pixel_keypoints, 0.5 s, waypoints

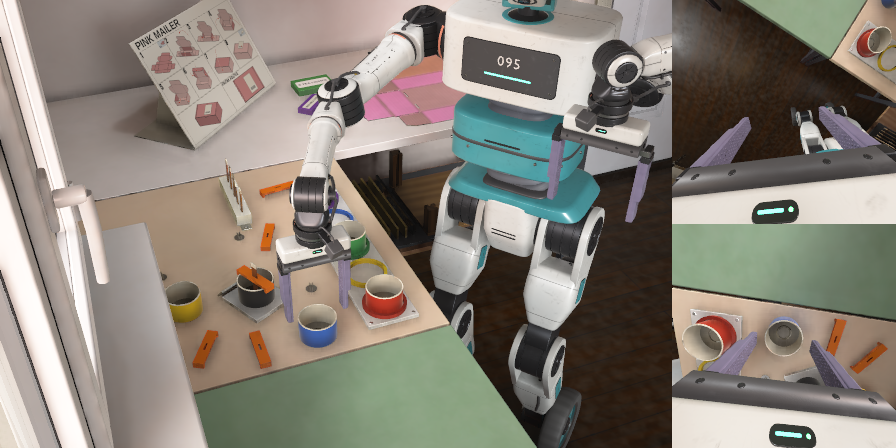R -37 159 1523, 2 81 58, -94 21 -26, 99. L 447 -39 1389, 3 82 58, -84 -30 46, 128. Base. Camera 1079, -3 -82 -58

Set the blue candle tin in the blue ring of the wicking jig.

R478569512510629511451651512 L764376500 B500500500
